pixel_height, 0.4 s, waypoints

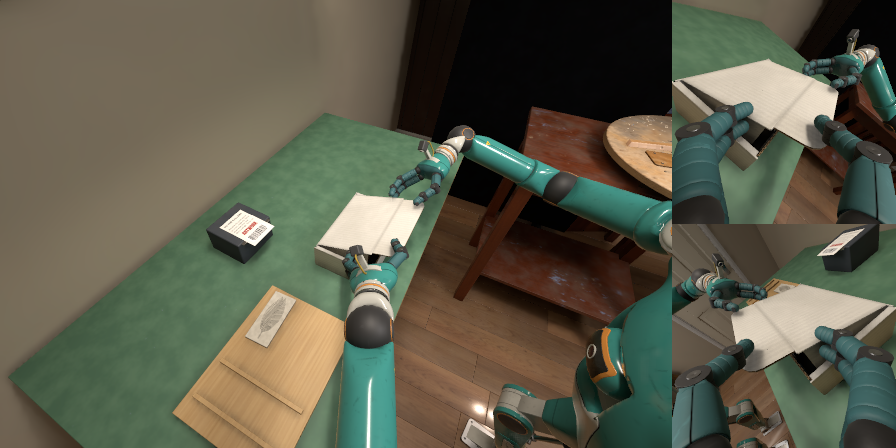R 190 512 579, -68 34 -65, -49 45 75, 70, tips 0 -42 145, 12 41 146, -12 48 145. L 97 513 408, 17 35 92, 89 -45 1, 70, tips 0 43 145, 12 -41 147, -12 -48 146. Base. Camera 641, 2 73 69, 100 -2 0

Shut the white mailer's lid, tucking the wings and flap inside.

R402191149490505492486t500500500i500500500m500489501 L374238149500495486486t500500500i500500500m500511500 B500500500
